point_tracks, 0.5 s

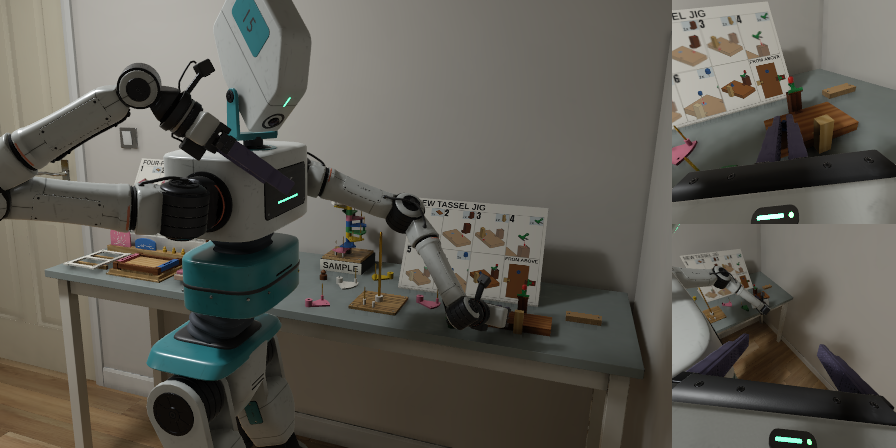R -108 -76 1012, 74 52 42, 37 20 -91, 128. L 447 233 1592, 59 9 81, 79 15 -59, 10. Base. Camera 1435, 1 -97 -24
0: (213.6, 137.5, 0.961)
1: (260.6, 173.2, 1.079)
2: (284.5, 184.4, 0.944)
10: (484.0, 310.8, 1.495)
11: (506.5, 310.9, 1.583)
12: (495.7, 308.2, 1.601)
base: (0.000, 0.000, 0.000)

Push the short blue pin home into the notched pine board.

0: (215.5, 137.3, 0.962)
1: (262.2, 173.2, 1.079)
2: (286.2, 184.4, 0.945)
10: (483.7, 315.1, 1.501)
11: (504.1, 316.9, 1.591)
12: (497.1, 315.0, 1.603)
